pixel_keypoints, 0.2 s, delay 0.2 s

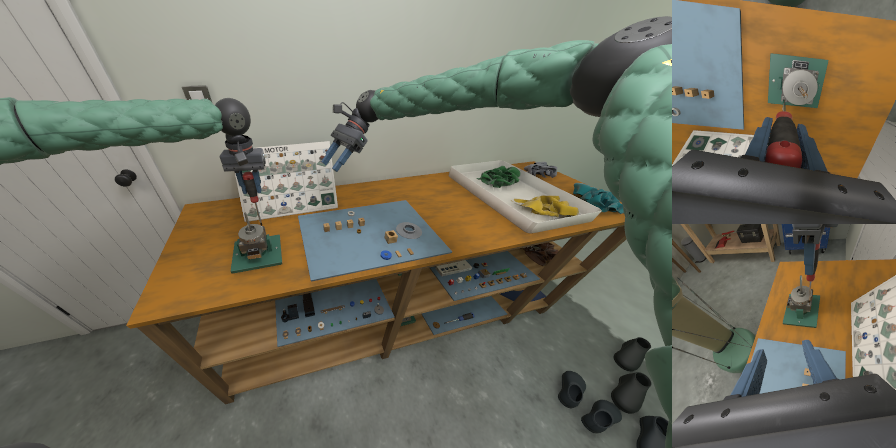R -16 -190 709, -58 81 12, -58 -51 63, 50. L -264 -110 702, 0 77 63, -99 8 -9, 33. Camera 1460, 0 -78 -63

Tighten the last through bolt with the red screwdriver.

R516361500501415501488403501 L405391501411450486420443515
